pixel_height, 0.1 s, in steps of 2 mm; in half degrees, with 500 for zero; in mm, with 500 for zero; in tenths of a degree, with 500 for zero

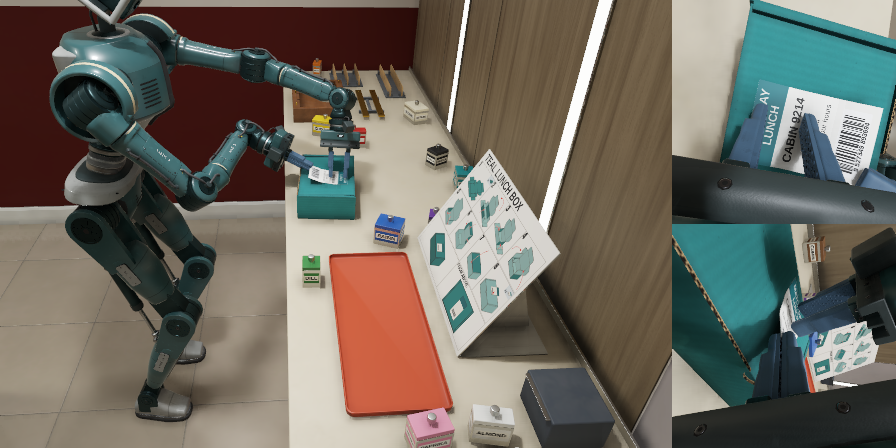R -64 762 1430, 89 35 -28, 36 -93 0, 0. L 23 766 1393, -4 91 -42, -100 -4 1, 31. Base. Camera 1678, 1 56 83, 100 -2 0

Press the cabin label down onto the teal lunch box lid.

R307164458500500500514 L337174453500500500501 B500500500
